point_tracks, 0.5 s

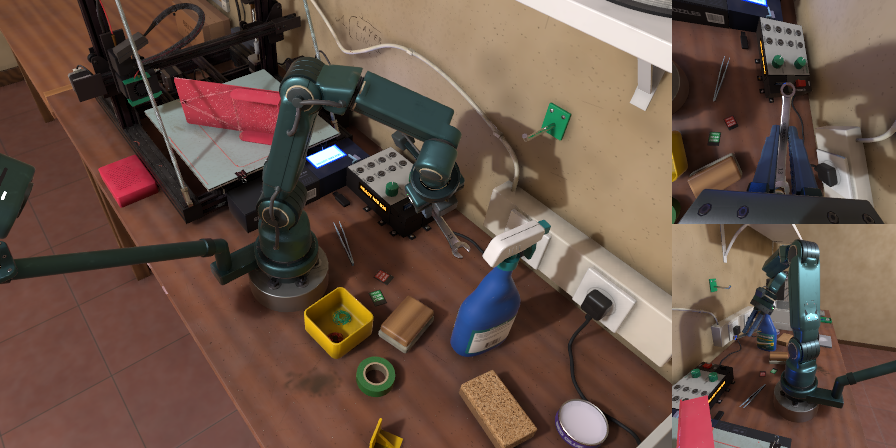R 165 -27 934, 15 24 96, 87 -48 -1, 12. Camera 821, 0 -69 -72
0: (433.4, 185.4, 0.819)
1: (423.5, 211.7, 0.934)
2: (440.0, 202.6, 0.934)

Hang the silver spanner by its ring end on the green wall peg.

0: (422.6, 168.0, 0.773)
1: (446.2, 173.9, 0.879)
2: (458.2, 174.8, 0.869)
